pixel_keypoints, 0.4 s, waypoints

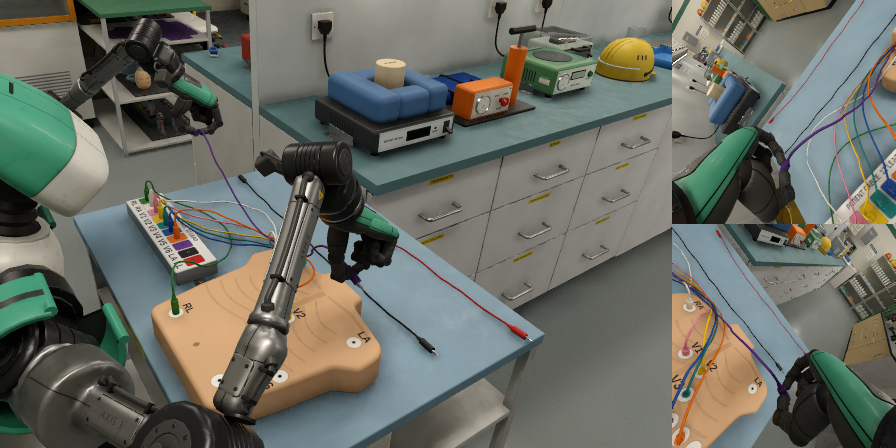R 24 78 784, -5 92 39, 64 -27 72, 1, tips 18 35 107, 18 58 108, 7 45 62, -10 43 56, -22 42 51. L -294 -188 1166, -21 77 61, -90 9 -42, 1, tips 17 -35 106, 19 -58 108, 6 -45 63, -10 -43 56, -22 -42 51. Base. Camera 1523, 5 -84 -53

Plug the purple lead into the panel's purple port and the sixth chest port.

R512517446483625468489617466t502514492i503487492m500500500r500500500l501499500 L347305475343394452350395449t502487493i501512493m500500500r500501500l500500500 B500500500
